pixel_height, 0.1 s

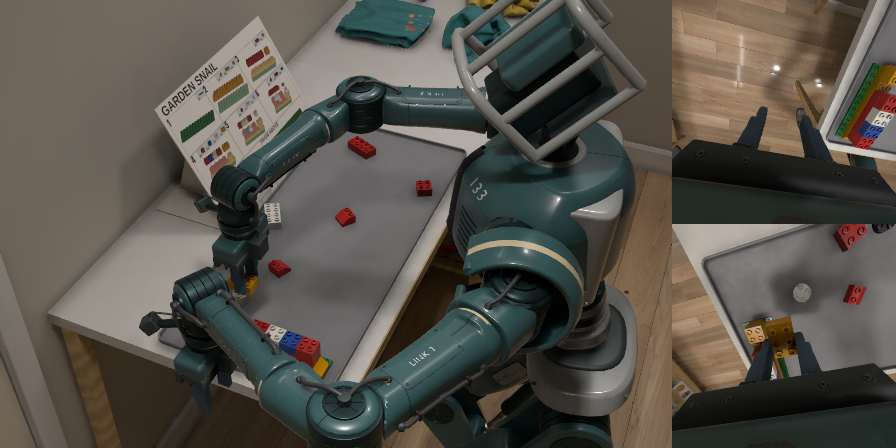R -164 1074 1097, 1 100 1, 43 -1 90, 30. L -188 1047 829, 0 100 0, 42 1 91, 46. Base. Camera 1188, 0 65 76, 100 1 0

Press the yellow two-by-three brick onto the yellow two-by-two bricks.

R234301103500500501488 L214391140 B500500500
